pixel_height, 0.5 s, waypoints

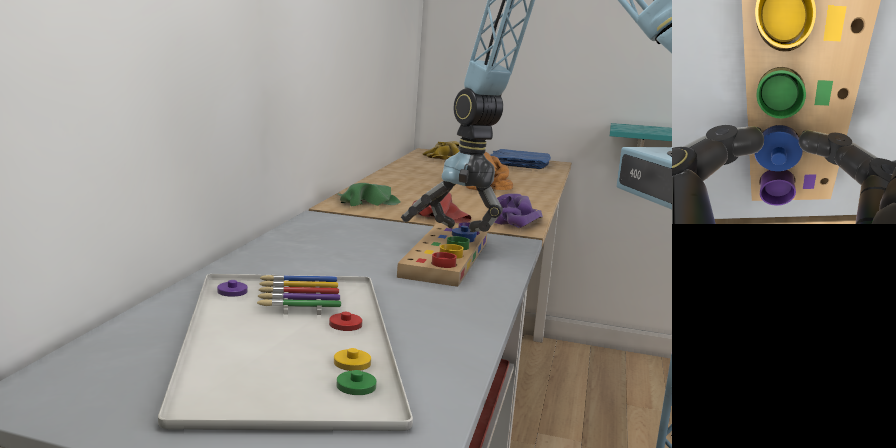R 304 442 1684, -6 100 0, -94 -6 34, 33, tips 0 -32 158, 30 123 159, 0 25 160, -30 123 158. Base. Camera 510, 1 25 97, 100 -4 0

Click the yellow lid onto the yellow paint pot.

R435249067500500500496t500504500i500501499m500499500r500502498 B500500500
